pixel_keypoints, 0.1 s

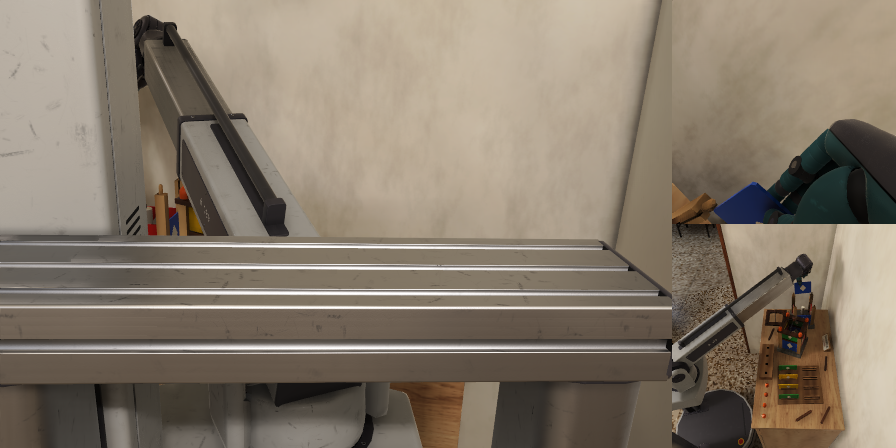R -454 -165 1264, 0 91 42, -100 -3 6, 0, tips 15 39 122, 23 53 121, 6 53 123, -8 29 64, -17 31 56. Base. Camera 1492, 3 -95 -33

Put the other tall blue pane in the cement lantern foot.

R266290501t500511496i499497499m500494497r500500499l501499501 B500500500
